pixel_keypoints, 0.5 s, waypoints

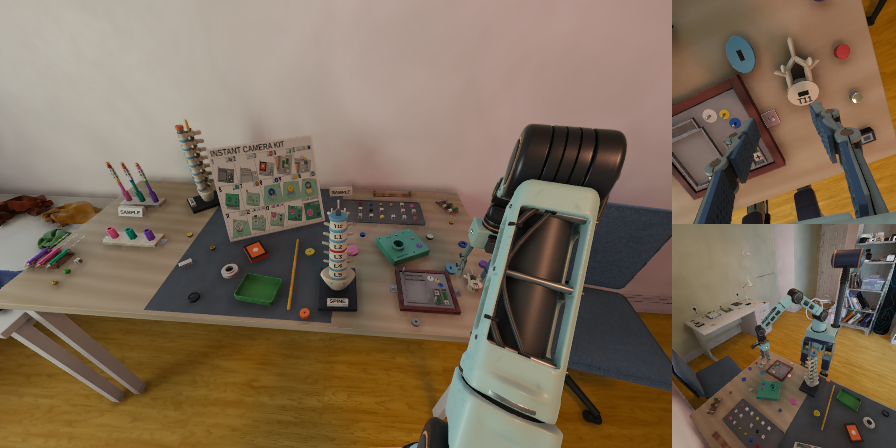R 414 146 795, 0 78 63, 97 15 -19, 60. Base. Camera 703, 0 -77 -63

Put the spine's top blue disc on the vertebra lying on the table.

R609467376584519387611524390
